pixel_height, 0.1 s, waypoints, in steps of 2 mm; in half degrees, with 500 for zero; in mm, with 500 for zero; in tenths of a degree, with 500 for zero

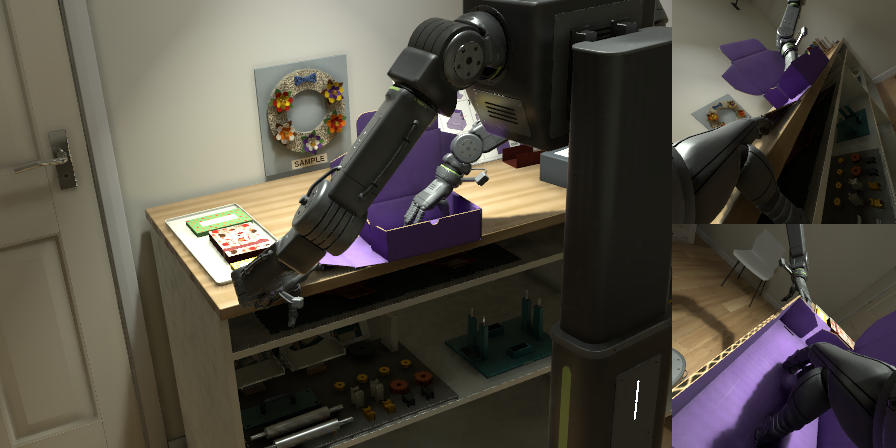R 165 743 1641, -2 100 0, -92 -2 -40, 75, tips 12 -5 105, 18 83 105, 4 83 105, -10 83 102, -23 83 89. L -111 788 1445, 21 89 41, -40 46 -79, 81, tips 13 31 89, 18 -110 89, 3 -111 91, -10 -111 87, -25 -103 72. Base. Camera 1597, -3 40 92, 100 7 0

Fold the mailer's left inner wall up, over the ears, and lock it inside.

R431233424499500498496t500500500i499501500m500493502r500499500l500501499 L307297404500500500500t500500500i500500500m500500501l499498497 B500500500
